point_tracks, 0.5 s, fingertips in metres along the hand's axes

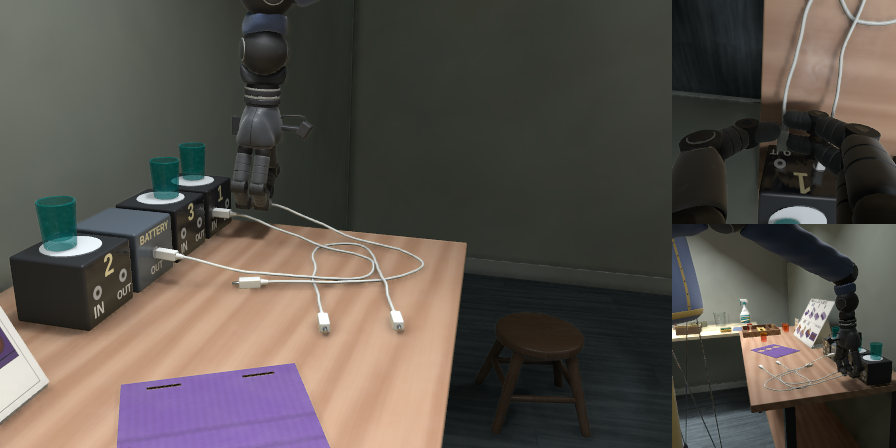R -135 -32 1112, -7 94 33, -19 31 -93, 4, tips 0 -15 158, 15 9 160, -15 13 160. Camera 365, 2 -95 -31
0: (260.0, 137.0, 1.073)
1: (259.8, 202.8, 1.123)
2: (255.7, 206.7, 1.101)
3 thumb: (0.000, -0.015, 0.158)
4 index: (0.015, 0.009, 0.160)
5 middle: (-0.015, 0.013, 0.160)

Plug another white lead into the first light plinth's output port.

0: (259.1, 138.7, 1.073)
1: (258.1, 204.5, 1.122)
2: (254.5, 207.8, 1.104)
3 thumb: (0.000, 0.001, 0.149)
4 index: (0.015, -0.004, 0.152)
5 middle: (-0.015, -0.001, 0.152)
